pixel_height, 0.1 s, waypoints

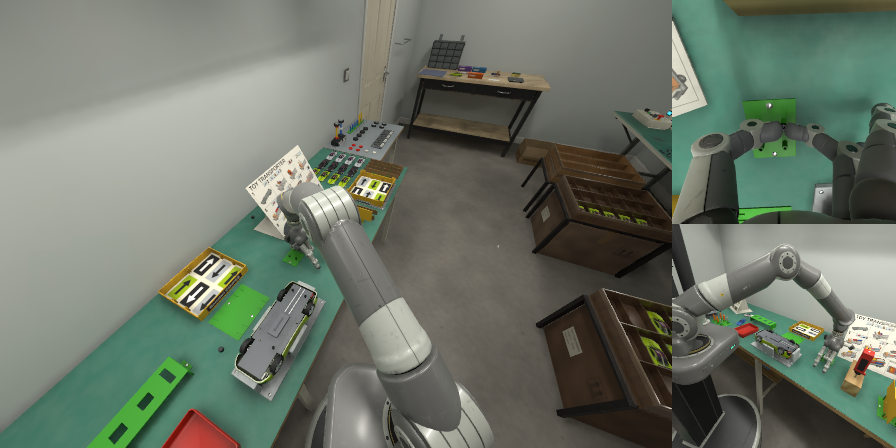R -156 790 617, 1 100 -1, 85 -2 -53, 1, tips 0 -14 158, 30 116 165, 0 11 160, -30 113 166. Base. Camera 813, 0 71 70, 100 0 0

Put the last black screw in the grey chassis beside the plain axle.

R300250022500500500499t500505497i500492505m500492496r500492505 B500500500
